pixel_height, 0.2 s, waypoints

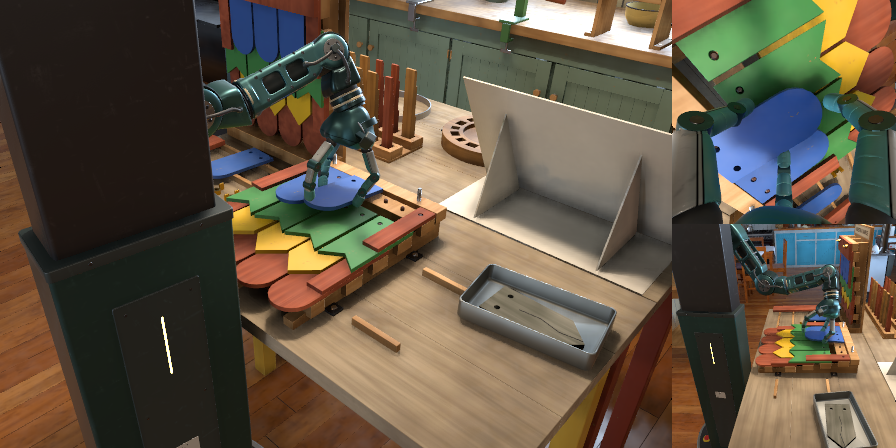R 0 540 984, -24 94 -24, -95 -18 24, 90, tips 0 -48 153, 51 30 153, -45 26 152. Base. Camera 633, 1 53 85, 100 -1 0

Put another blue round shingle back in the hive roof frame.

R331190093501501501530t500475498i499500500m485508499 B500500500
